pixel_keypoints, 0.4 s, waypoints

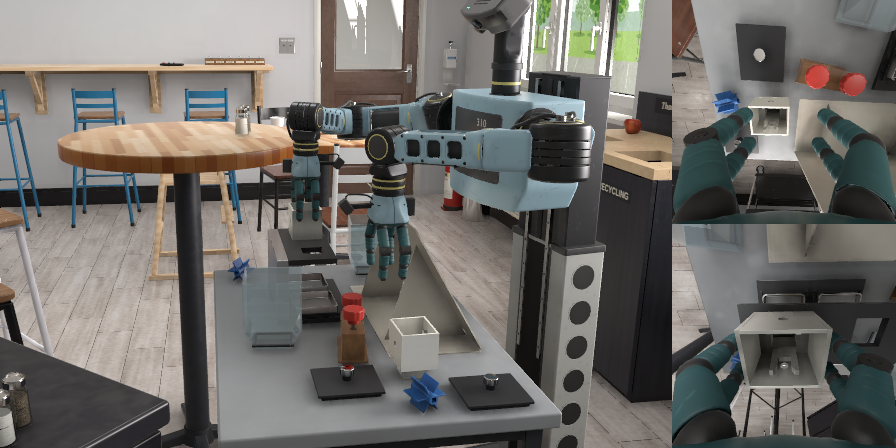R -74 -33 1764, -3 97 25, 16 25 -95, 82, tips 19 -49 131, 19 49 131, -19 49 131, -19 -49 131. L 93 74 1368, -1 97 26, -21 -25 95, 68, tips 19 43 132, 19 -41 133, -19 -40 132, -19 41 132. Base. Camera 633, 1 -97 -26

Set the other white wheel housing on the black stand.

R461377497457445501463461491t500491500i500509500m500508500r500491500 L579524498567600510588637484t500518499i500480499m500480499r500520499 B500500500
